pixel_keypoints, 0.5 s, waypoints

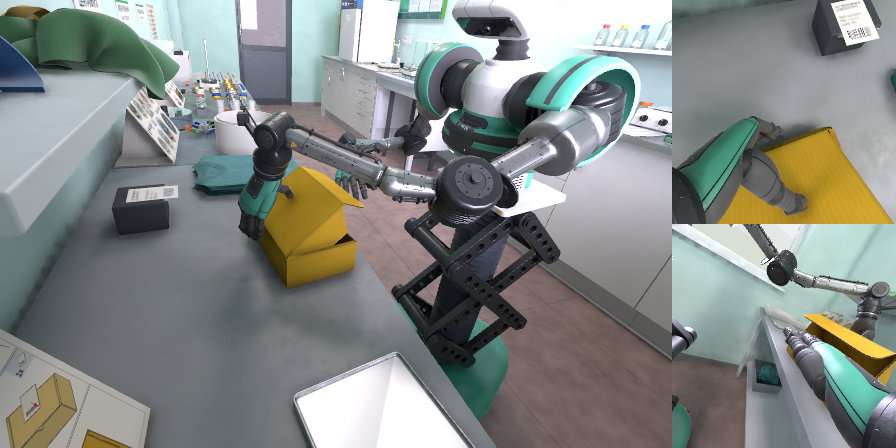R 66 -48 933, 14 99 3, -2 4 -100, 29, tips 56 104 75, 27 143 97, 5 153 102, -18 145 98, -40 123 85. L -146 -28 748, 23 36 91, 73 -68 8, 96, tips 15 8 122, 21 -104 125, 4 -106 125, -12 -107 121, -28 -104 102. Base. Camera 1244, 7 -86 -50

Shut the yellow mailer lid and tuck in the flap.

R507383451513451445514449452t500500501i500500500r500501499l500500500 L410442504454454503416505502t500500501i500498500m500500500r500500500l500500500 B500500500
